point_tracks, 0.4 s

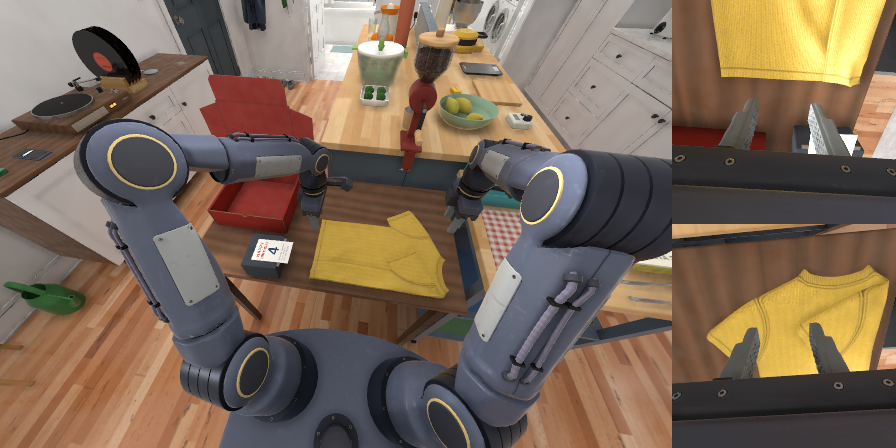R 340 -9 664, 0 61 80, -15 79 -60, 50. L -57 -17 686, 0 61 79, -16 78 -60, 50. Base. Camera 688, 0 -61 -79
0: (468.8, 190.9, 0.569)
1: (447.9, 211.2, 0.685)
2: (451.4, 229.5, 0.644)
10: (313.2, 188.8, 0.591)
11: (313.8, 226.5, 0.665)
12: (318.7, 208.8, 0.707)
base: (0.000, 0.000, 0.000)

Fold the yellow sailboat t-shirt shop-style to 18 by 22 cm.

0: (450.3, 182.3, 0.619)
1: (433.8, 202.9, 0.734)
2: (436.1, 218.6, 0.695)
10: (317.8, 187.1, 0.632)
11: (318.0, 222.4, 0.707)
12: (322.2, 206.6, 0.747)
